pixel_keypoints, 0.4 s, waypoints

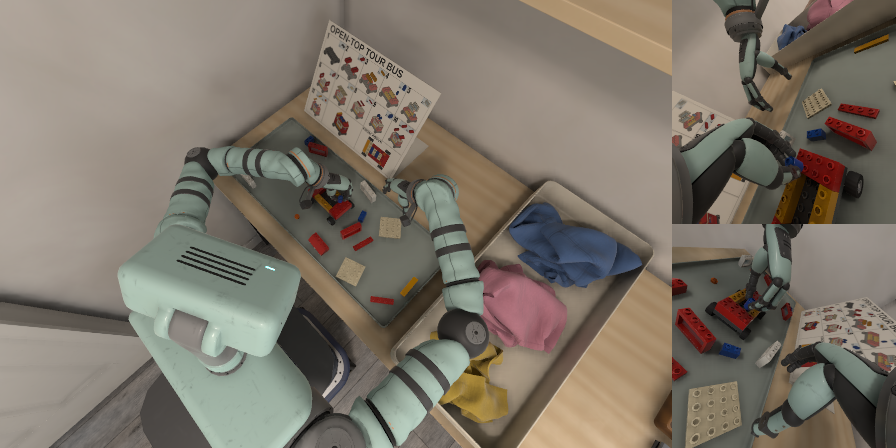R 168 -64 887, 4 39 92, -52 -77 36, 74, tips 12 -4 104, 20 82 105, 6 82 105. L 12 -77 907, 4 38 92, -97 22 -5, 8, tips 13 -28 104, 20 -50 105, 5 -48 106. Base. Camera 897, -4 -39 -92

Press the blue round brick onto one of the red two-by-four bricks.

R565431500t500500500i500500500m500500499 L502429504500462504507460503t500487496i499506498m499507497
